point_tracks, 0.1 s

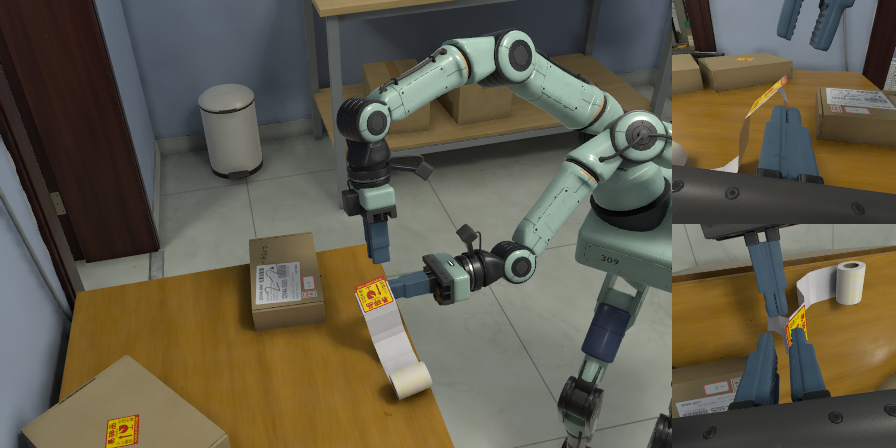R 70 47 1115, 12 92 36, 25 32 -91, 16. L 97 112 1151, -96 20 -19, -25 -42 87, 0. Camera 875, -6 -80 -60
0: (369.7, 183.0, 1.072)
1: (374.2, 247.9, 1.131)
2: (380.7, 255.7, 1.099)
10: (456.9, 273.5, 1.173)
11: (389.7, 285.6, 1.160)
12: (393.5, 291.5, 1.142)

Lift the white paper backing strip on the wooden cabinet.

0: (367.6, 183.9, 1.076)
1: (373.9, 249.3, 1.132)
2: (380.0, 256.6, 1.099)
10: (456.9, 273.5, 1.173)
11: (389.7, 285.6, 1.160)
12: (393.6, 291.5, 1.143)
